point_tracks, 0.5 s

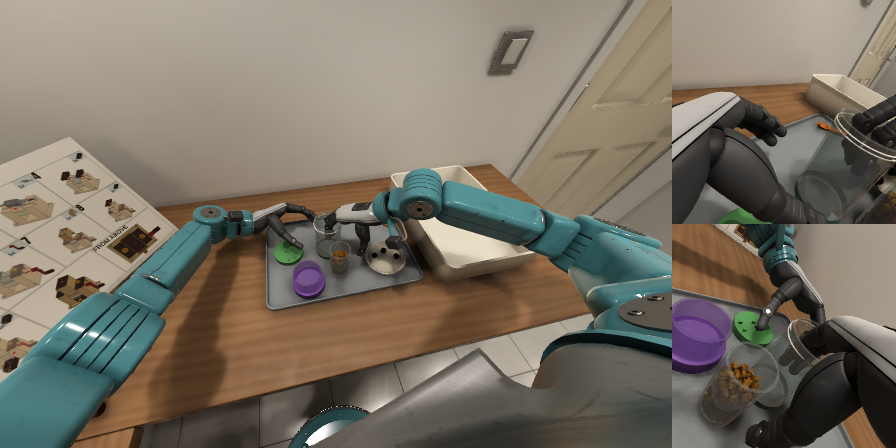R 21 45 550, -15 70 70, -84 -46 27, 69, tips 15 5 125, 21 89 126, 4 89 125. L -79 17 601, 85 49 16, -29 71 -65, 86, tips 15 4 124, 21 -97 125, 4 -97 125. Base. Head -24 47. Camera 1332, 0 -68 -73
0: (354.4, 204.1, 0.466)
1: (360.0, 250.8, 0.538)
2: (328.2, 232.9, 0.563)
3: (0.015, 0.005, 0.125)
4: (0.021, 0.089, 0.126)
5: (0.004, 0.089, 0.125)
10: (263.8, 206.2, 0.582)
11: (297.1, 244.8, 0.567)
12: (312.1, 215.5, 0.635)
13: (0.015, 0.004, 0.124)
14: (0.021, -0.097, 0.125)
15: (0.004, -0.097, 0.125)
base: (0.000, 0.000, 0.000)
head: (-0.423, 0.825)

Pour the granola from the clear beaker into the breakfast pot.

0: (353.7, 204.0, 0.465)
1: (360.1, 250.3, 0.538)
2: (328.1, 232.8, 0.562)
10: (265.8, 205.6, 0.581)
11: (297.2, 245.8, 0.564)
12: (313.9, 216.7, 0.632)
